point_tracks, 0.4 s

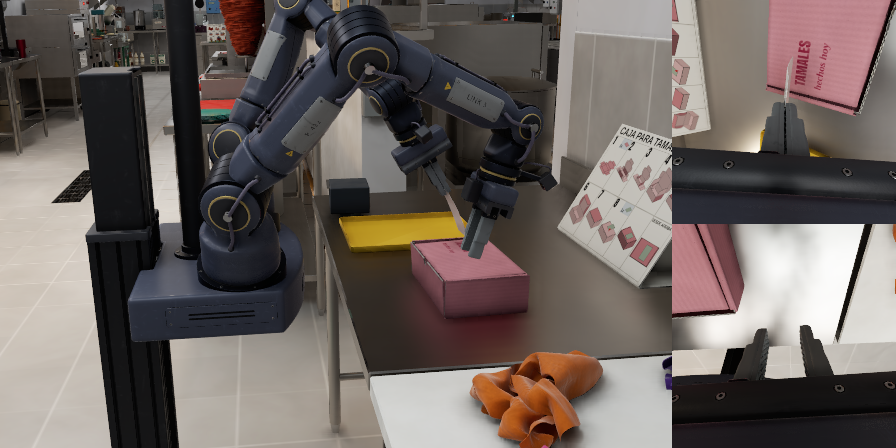R 233 40 1275, -28 93 23, 15 28 -95, 30. L 221 -74 1537, 51 81 31, -85 52 3, 0. Base. Camera 1366, -2 -96 -28
0: (494.3, 180.1, 1.247)
1: (466.4, 241.8, 1.298)
2: (476.0, 251.1, 1.251)
10: (414.7, 138.3, 1.500)
11: (438.0, 189.8, 1.537)
12: (446.3, 184.7, 1.537)
base: (0.000, 0.000, 0.000)

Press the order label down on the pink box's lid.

0: (495.1, 180.1, 1.250)
1: (467.2, 241.7, 1.302)
2: (476.8, 250.9, 1.254)
10: (441.2, 150.8, 1.423)
11: (463.8, 205.2, 1.461)
12: (472.7, 199.9, 1.461)
